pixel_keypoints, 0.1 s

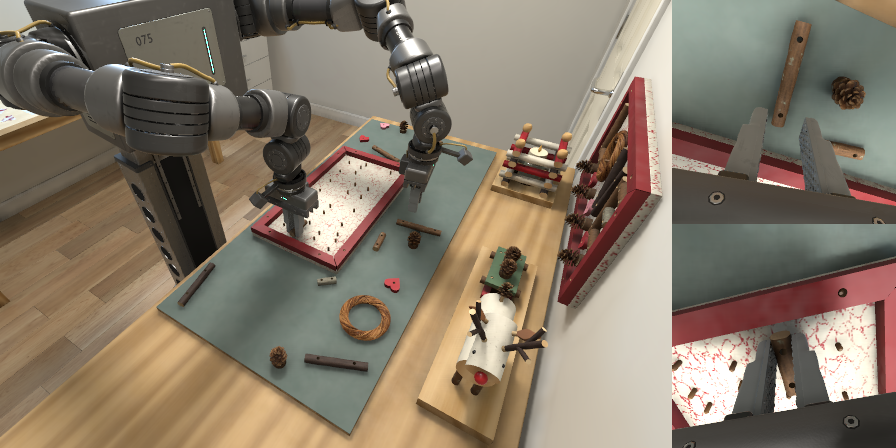R -97 11 853, 0 74 67, -85 -35 38, 15. L 186 -51 852, 0 74 67, -40 62 -68, 28. Base. Camera 630, 0 -74 -68

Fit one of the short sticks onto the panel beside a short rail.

R454447505462510508455506502 L585400500 B500500500
